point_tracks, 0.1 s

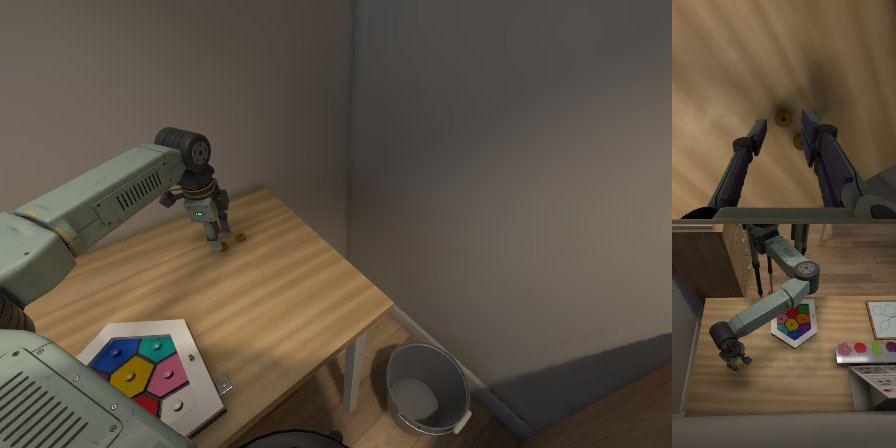R -290 29 694, -5 67 74, -12 -74 67, 44. Base. Camera 532, 0 -75 -66
0: (203.1, 198.9, 0.605)
1: (215.3, 245.0, 0.673)
2: (219.5, 225.2, 0.715)
base: (0.000, 0.000, 0.000)

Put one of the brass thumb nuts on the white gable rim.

0: (204.5, 202.0, 0.629)
1: (217.8, 248.9, 0.686)
2: (220.2, 231.2, 0.732)
